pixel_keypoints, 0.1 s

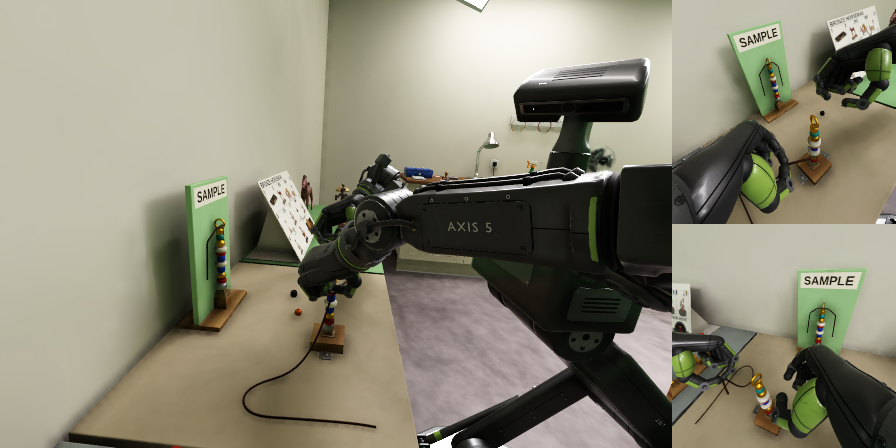R 1 52 641, -5 91 -42, -100 -6 -2, 10, tips 17 29 107, 18 65 108, 6 43 74, -10 40 66, -21 39 60. L -3 119 528, 12 78 62, 91 17 -39, 0, tips 17 -37 106, 20 -49 107, 7 -45 63, -10 -43 56, -22 -42 51. Base. Camera 408, 6 -96 -26

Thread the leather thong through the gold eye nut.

R502461500508536500491535500t500500500i500500500m500500500r500499500l500500500 L488516488500590506490587501t501494497i501506496m500501501r499500500l501501501 B500500500
